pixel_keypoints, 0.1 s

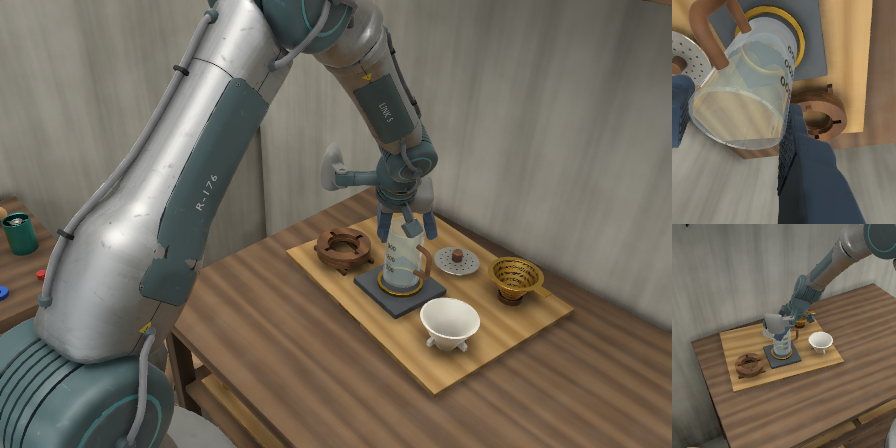R 93 15 1071, -4 50 86, -100 1 -5, 71. Base. Camera 757, 2 -83 -56

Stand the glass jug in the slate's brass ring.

R558462504571513503528514504 B500500500
